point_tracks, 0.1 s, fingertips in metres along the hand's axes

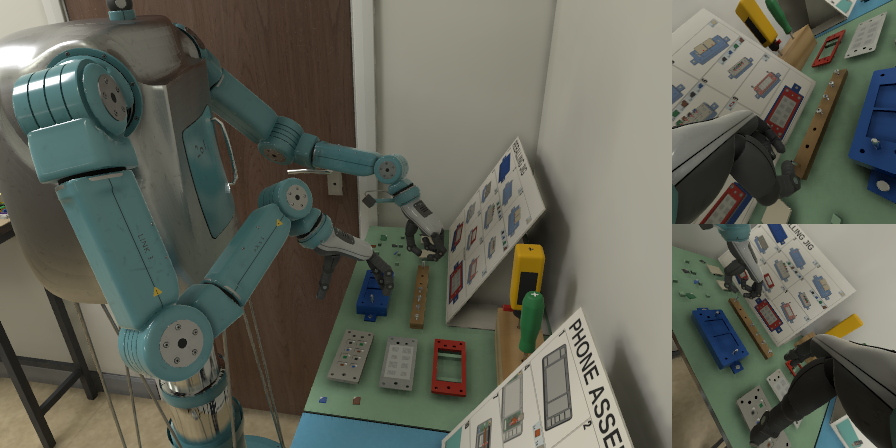R 31 121 888, 6 89 45, 99 -11 8, 96, tips 15 -12 123, 21 106 124, 4 106 125. L 206 80 1122, 6 89 44, -73 -26 63, 7, tips 18 -32 106, 18 -63 108, 6 -43 74. Base. Camera 624, -6 -89 -45
0: (349.0, 230.8, 0.834)
1: (320.6, 292.5, 0.883)
2: (383.1, 285.0, 0.893)
3 thumb: (0.015, -0.012, 0.123)
4 index: (0.021, 0.106, 0.124)
5 middle: (0.004, 0.106, 0.125)
10: (424.8, 210.8, 1.068)
11: (419.0, 255.9, 1.130)
12: (428.7, 259.4, 1.113)
13 thumb: (0.018, -0.032, 0.106)
14 index: (0.018, -0.063, 0.108)
15 middle: (0.006, -0.043, 0.074)
base: (0.000, 0.000, 0.000)

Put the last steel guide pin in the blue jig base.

10: (424.3, 215.1, 1.074)
11: (418.5, 259.8, 1.136)
12: (428.3, 263.4, 1.119)
13 thumb: (0.017, -0.031, 0.106)
14 index: (0.018, -0.062, 0.108)
15 middle: (0.006, -0.044, 0.074)
